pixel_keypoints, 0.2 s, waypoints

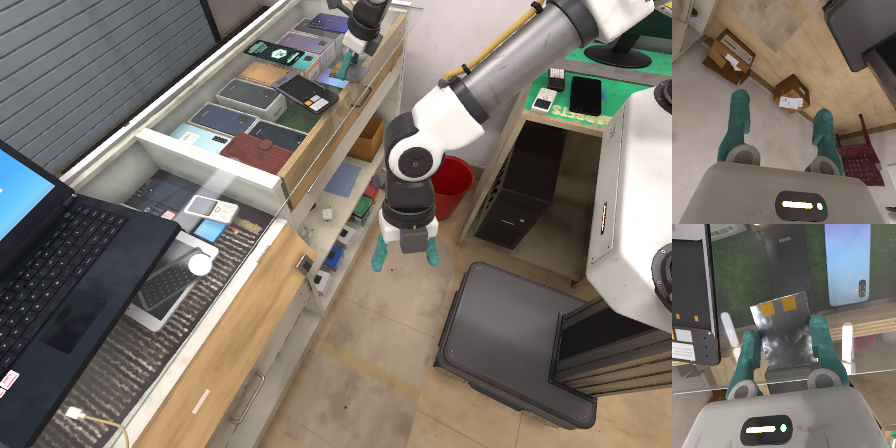R 29 -373 747, -28 37 89, 43 -78 46, 55. L 107 55 494, 10 74 66, 99 -11 -2, 72. Camera 1368, -7 -54 -84

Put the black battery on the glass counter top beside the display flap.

R530191501504277498518249503 L572459501596545500538555500
